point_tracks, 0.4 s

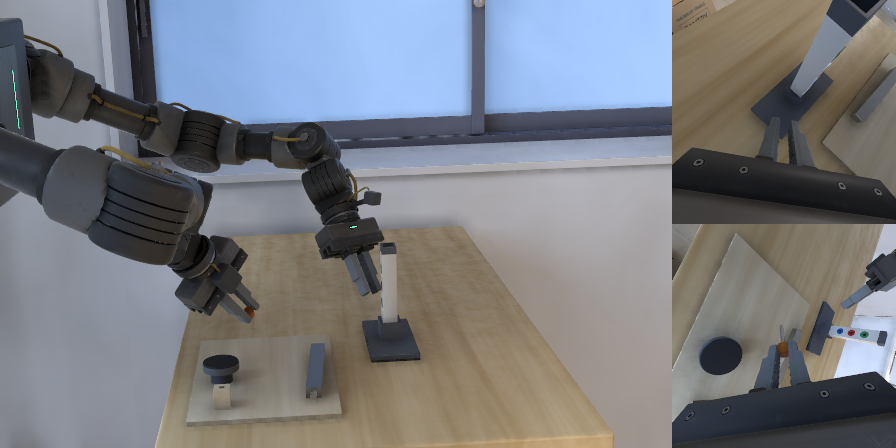R -139 133 1558, 49 60 64, 47 -80 38, 14. L 58 111 1760, 36 89 -29, -81 14 -56, 14. Base. Camera 1367, -3 -97 -25
0: (201.1, 264.6, 1.482)
1: (240.1, 317.6, 1.552)
2: (251.1, 299.7, 1.564)
10: (343.5, 225.2, 1.795)
11: (360.4, 287.8, 1.751)
12: (375.6, 284.3, 1.770)
base: (0.000, 0.000, 0.000)

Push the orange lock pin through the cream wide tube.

0: (209.5, 264.9, 1.505)
1: (250.5, 308.0, 1.585)
2: (258.9, 298.2, 1.587)
10: (351.0, 250.1, 1.788)
11: (367.3, 314.4, 1.748)
12: (382.8, 310.4, 1.765)
